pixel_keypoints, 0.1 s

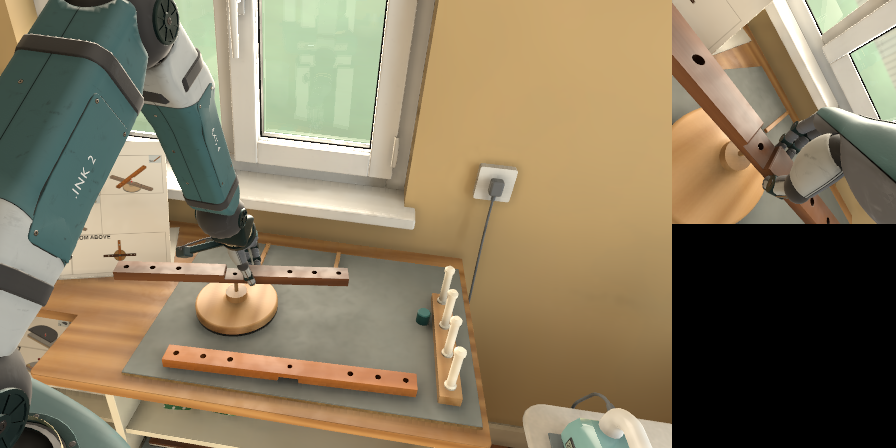R -170 97 944, 16 82 54, -7 -54 84, 30, tips 15 24 124, 23 69 125, 6 69 125. Base. Camera 706, 7 -84 -54

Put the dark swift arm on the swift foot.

R399498500415579507416562494t502528491i499487496m500487495 B500500500
